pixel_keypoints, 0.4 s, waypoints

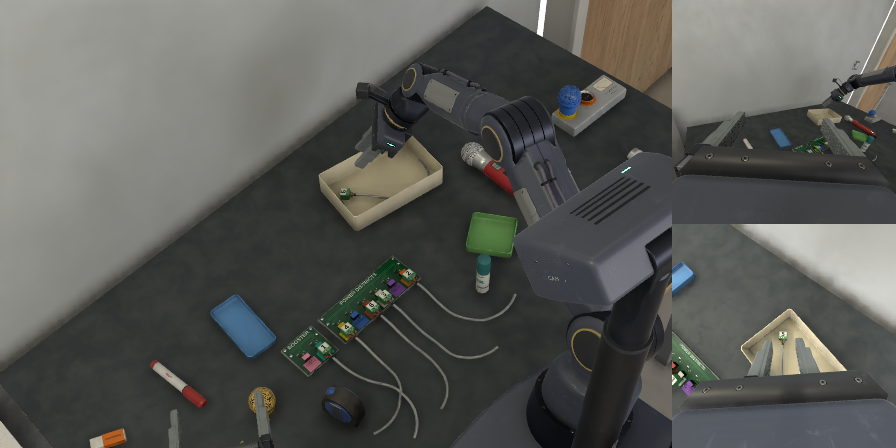R 52 -138 1873, -50 51 70, 4 -80 60, 32. L -168 264 1343, -16 -72 68, 97 -23 -1, 110. Base. Camera 1531, -8 -61 -79

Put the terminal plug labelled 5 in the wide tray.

R579319481540385479540356479 L388876500426761500337792500 B500500500
